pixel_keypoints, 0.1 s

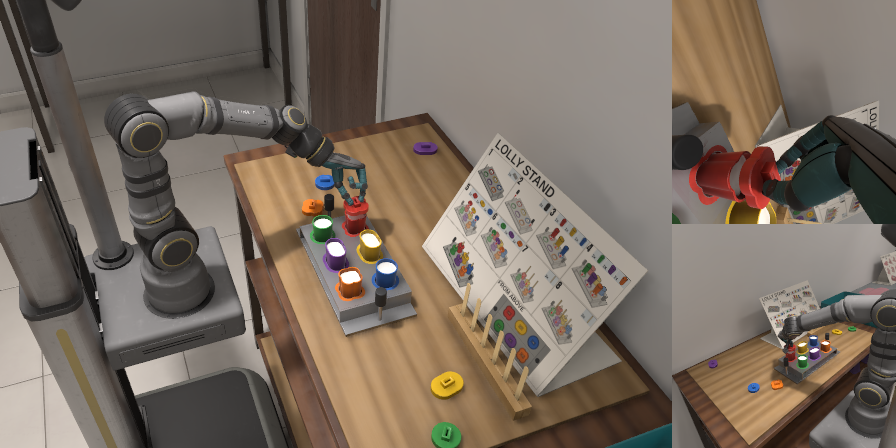R 42 -53 1413, 23 94 24, 94 -28 21, 4, tips 12 28 104, 13 51 105, 5 38 55. Base. Camera 1046, 0 -74 -67

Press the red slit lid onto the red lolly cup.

R506381502514464502522462501t501506498i501495499m500500500 B500500500
